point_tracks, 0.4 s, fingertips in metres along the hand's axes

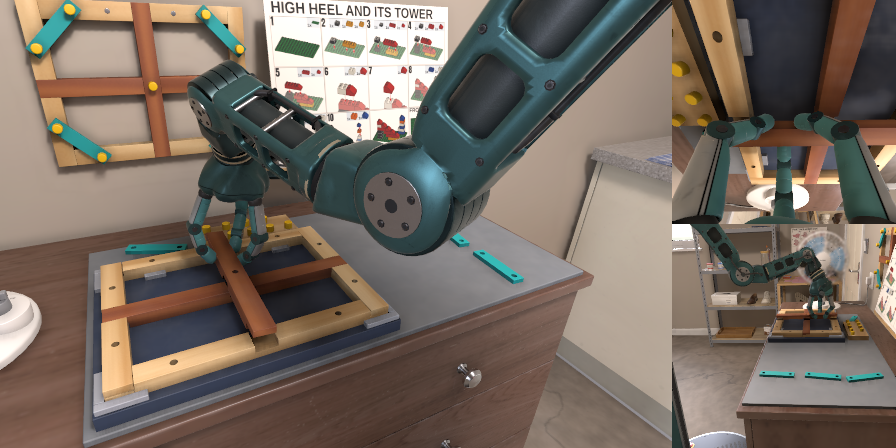R -159 40 630, -15 91 38, -5 37 -93, 32, tips 0 -22 152, 20 11 152, -24 14 154. Base. Camera 386, 3 -90 -44
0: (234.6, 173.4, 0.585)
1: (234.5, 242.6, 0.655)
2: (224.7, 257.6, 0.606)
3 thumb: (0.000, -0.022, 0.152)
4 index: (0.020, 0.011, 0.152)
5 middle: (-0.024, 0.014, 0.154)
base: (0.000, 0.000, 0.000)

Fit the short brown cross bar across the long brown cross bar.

0: (239.0, 178.5, 0.594)
1: (233.9, 249.1, 0.653)
2: (227.0, 259.3, 0.618)
3 thumb: (0.000, -0.016, 0.150)
4 index: (0.012, 0.007, 0.148)
5 middle: (-0.003, 0.002, 0.144)
